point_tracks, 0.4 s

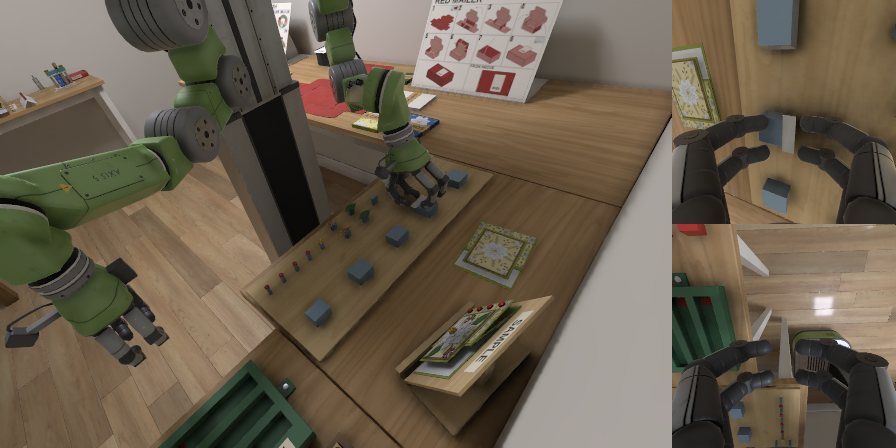R -289 172 492, 20 70 68, -70 -38 60, 22, tips 18 -19 131, 18 19 130, -18 19 131, -18 -19 130. L 191 -47 721, 40 81 44, -61 -12 78, 30, tips 19 23 131, 18 -23 131, -18 -23 130, -18 23 131. Base. Camera 1312, -18 -72 -67
0: (88.4, 292.3, 0.410)
1: (150.6, 344.2, 0.480)
2: (140.9, 327.8, 0.505)
3: (0.018, -0.019, 0.131)
4: (0.018, 0.019, 0.130)
5: (-0.018, 0.019, 0.131)
6: (-0.018, -0.019, 0.130)
10: (404.0, 153.5, 0.669)
11: (411.6, 201.1, 0.741)
12: (429.8, 202.7, 0.702)
13: (0.019, 0.023, 0.131)
14: (0.018, -0.023, 0.131)
15: (-0.018, -0.023, 0.130)
16: (-0.018, 0.023, 0.131)
base: (0.000, 0.000, 0.000)

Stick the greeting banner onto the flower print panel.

0: (88.3, 292.3, 0.410)
1: (150.5, 344.2, 0.480)
2: (140.9, 327.9, 0.505)
3: (0.018, -0.020, 0.131)
5: (-0.018, 0.019, 0.130)
10: (401.2, 156.8, 0.679)
11: (413.7, 204.4, 0.742)
12: (431.2, 204.2, 0.701)
13: (0.019, 0.022, 0.130)
14: (0.018, -0.022, 0.131)
